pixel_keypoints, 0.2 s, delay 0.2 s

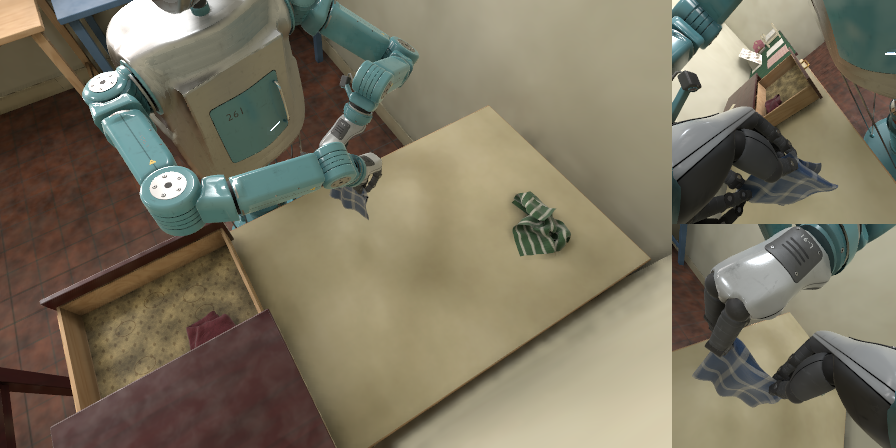R 67 -91 889, 3 47 88, 72 -63 31, 0, tips 15 35 125, 19 49 125, 4 50 125. L -2 -153 923, 3 46 89, 72 -63 30, 0, tips 15 -36 124, 22 -50 125, 4 -52 124. Base. Camera 1005, -3 -46 -89

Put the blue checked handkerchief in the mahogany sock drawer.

R528396500t502520493i500488495m500494497 L497359500501404500496411500t502485495i499510496m501503498 B463379452
